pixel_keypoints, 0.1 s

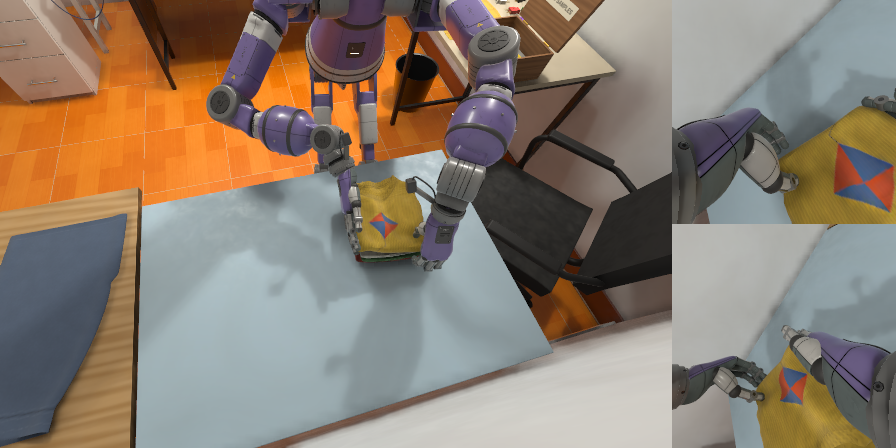R 111 -21 744, 89 44 10, -44 90 -3, 29, tips 55 104 74, 27 143 97, 4 153 102, -17 145 97. L 193 54 744, -10 16 98, 0 -99 16, 40, tips 15 -19 124, 21 -75 125, 4 -74 125, -13 -75 122. Base. Camera 758, 4 -48 -88

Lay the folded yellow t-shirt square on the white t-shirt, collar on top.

R501452500549474500542498500m500500500r500500500 L600525502579515501580548504t500494500i500503500m500501500r500506500 B500500500
